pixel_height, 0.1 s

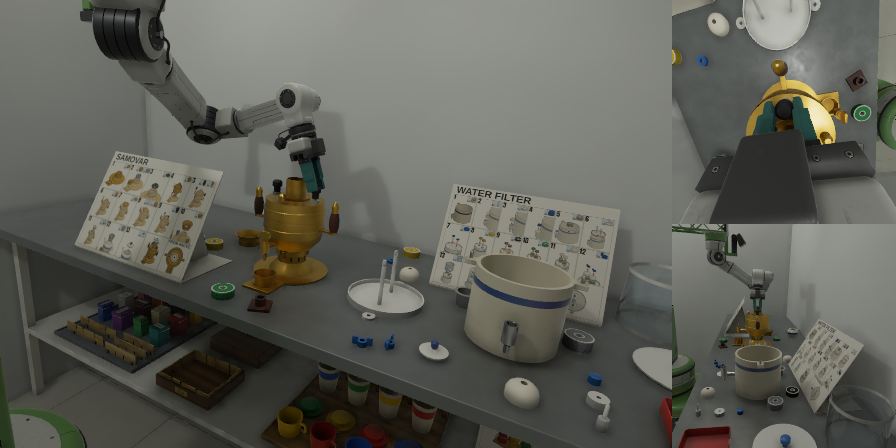R -34 216 1064, 31 94 -16, -46 0 -89, 26. Base. Camera 469, 2 28 96, 100 -9 0

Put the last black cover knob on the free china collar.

R314186251501500501514 B500500500
